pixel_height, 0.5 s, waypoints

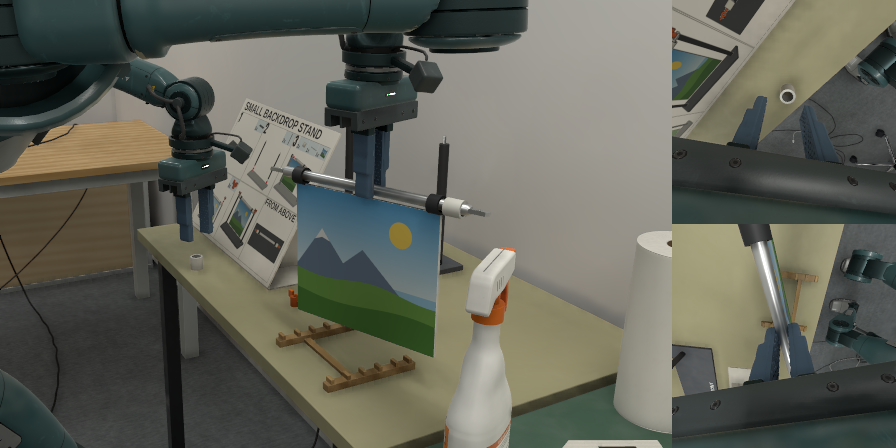R 43 235 861, 0 100 0, -64 0 -77, 12. L -216 400 1181, 1 100 0, -51 1 -86, 38. Base. Camera 465, 1 31 95, 100 -2 0

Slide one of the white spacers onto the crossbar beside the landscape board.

R370183230500500500489 L194256018 B500500500
